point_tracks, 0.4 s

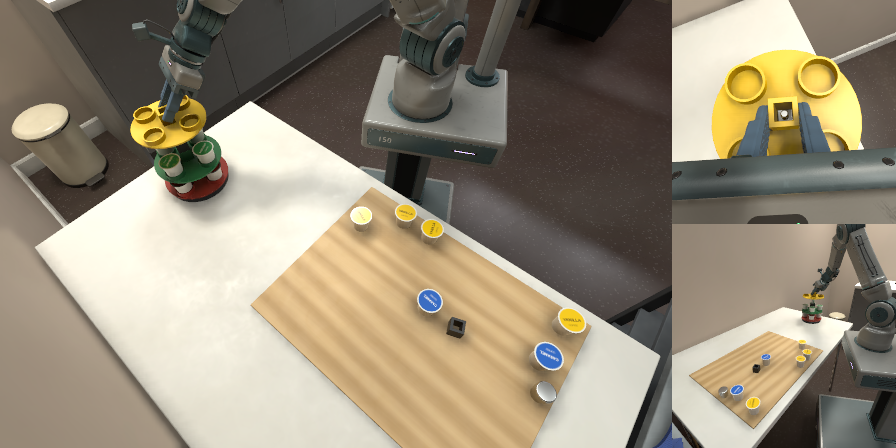R -371 -246 790, -53 70 48, -50 -72 48, 27. Base. Camera 743, -3 -54 -84
0: (183.2, 60.1, 0.732)
1: (168.4, 116.6, 0.778)
2: (162.4, 104.4, 0.801)
base: (0.000, 0.000, 0.000)

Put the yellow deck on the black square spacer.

0: (190.4, 77.7, 0.765)
1: (175.1, 129.5, 0.814)
2: (170.4, 119.9, 0.832)
